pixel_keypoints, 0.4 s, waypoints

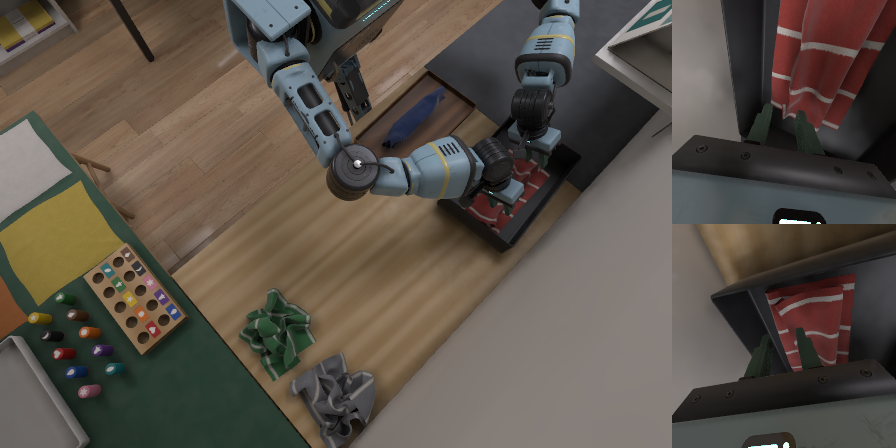R 423 -45 1003, 43 45 78, -62 -48 62, 32. L 534 -171 1046, 44 48 76, -61 -47 64, 32. Base. Camera 1004, 0 -33 -94

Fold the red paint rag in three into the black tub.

R656450535668490536651477533 L694377529685412529702424533 B500500500
